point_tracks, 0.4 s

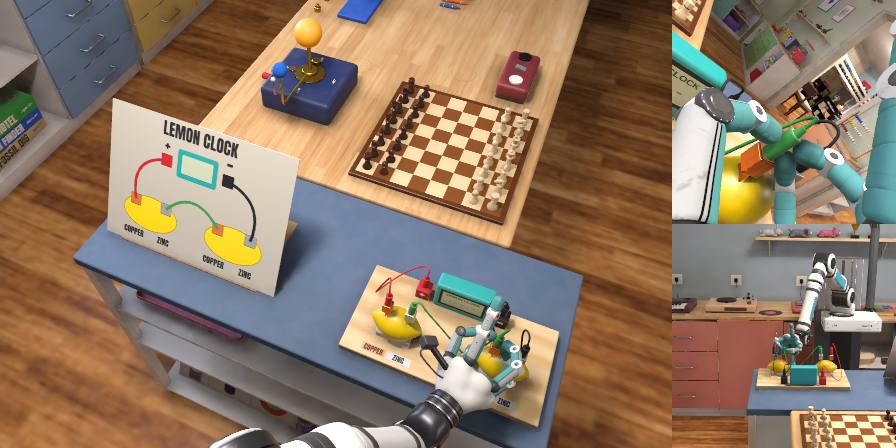R 284 197 960, 70 -58 42, 72 59 -37, 16, tips 0 -16 132, 110 -36 132, 9 12 132, -9 13 132, -100 -35 139. Base. Camera 1008, 0 -61 -79
0: (458.8, 388.4, 0.910)
1: (492.7, 331.7, 0.967)
2: (510.0, 345.6, 0.953)
3: (0.000, -0.016, 0.132)
4: (0.110, -0.036, 0.132)
5: (0.009, 0.012, 0.132)
6: (-0.009, 0.013, 0.132)
7: (-0.100, -0.035, 0.139)
base: (0.000, 0.000, 0.000)

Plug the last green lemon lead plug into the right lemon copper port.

0: (457.6, 389.6, 0.905)
1: (489.4, 331.0, 0.964)
2: (511.2, 348.3, 0.947)
3: (0.000, -0.020, 0.132)
4: (0.113, -0.037, 0.129)
5: (0.011, 0.016, 0.132)
6: (-0.014, 0.017, 0.132)
7: (-0.120, -0.035, 0.122)
